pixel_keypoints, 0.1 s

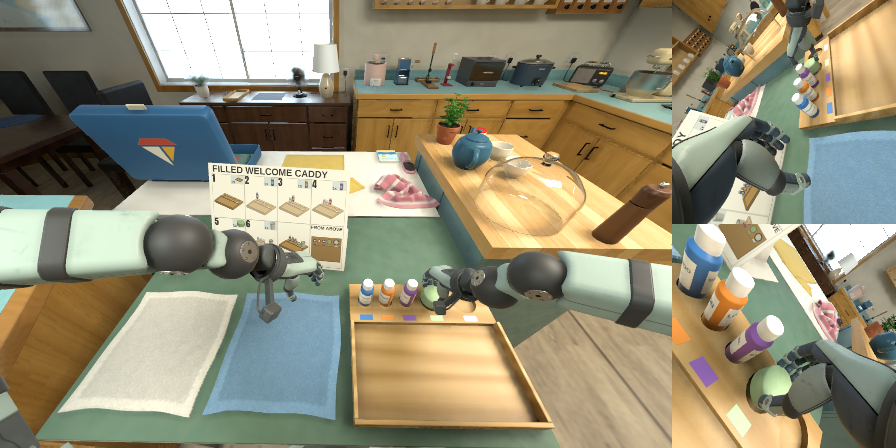R 245 176 570, 0 75 67, -15 -66 74, 44, tips 14 12 105, 18 66 106, 4 70 106, -10 64 102. L -65 137 477, 0 74 67, -75 44 -49, 47, tips 13 -9 104, 17 -69 106, 3 -69 106, -11 -69 102. Base. Head 0 42. Camera 1374, 0 -74 -67

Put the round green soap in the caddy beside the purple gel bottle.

R610560508599617517590591497t500519496i499490499m500491498r500498500 L462539500455608500481581500t500501500i500500500m500500500r500500500 E501500
